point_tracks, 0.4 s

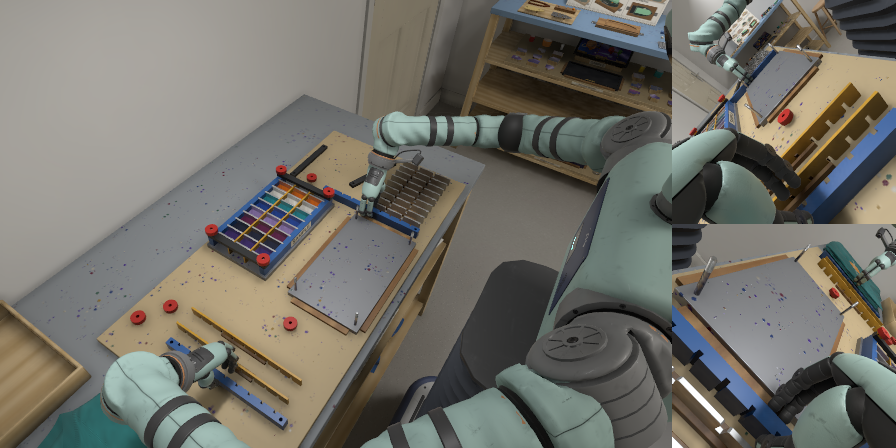R 89 -38 1058, 0 62 79, -53 67 -52, 19, tips 12 24 104, 20 55 105, 5 55 105. L -201 263 733, 0 62 79, -54 66 -52, 18, tips 12 -24 105, 20 -55 105, 5 -55 105. Base. Camera 784, 5 -68 -73
0: (373.9, 174.2, 0.964)
1: (373.9, 202.9, 1.068)
2: (366.4, 212.8, 1.048)
3: (0.012, 0.024, 0.104)
4: (0.020, 0.055, 0.105)
5: (0.005, 0.055, 0.105)
10: (203.6, 347.3, 0.639)
11: (212.8, 383.0, 0.723)
12: (227.7, 364.3, 0.743)
13: (0.012, -0.024, 0.105)
14: (0.020, -0.055, 0.105)
15: (0.005, -0.055, 0.105)
base: (0.000, 0.000, 0.000)

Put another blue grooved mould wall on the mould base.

0: (374.0, 174.1, 0.964)
1: (372.2, 205.2, 1.064)
2: (368.3, 210.4, 1.053)
3: (0.012, 0.029, 0.104)
4: (0.018, 0.049, 0.105)
5: (0.003, 0.050, 0.105)
10: (203.8, 347.2, 0.639)
11: (212.8, 383.1, 0.723)
12: (227.8, 364.3, 0.744)
13: (0.013, -0.024, 0.105)
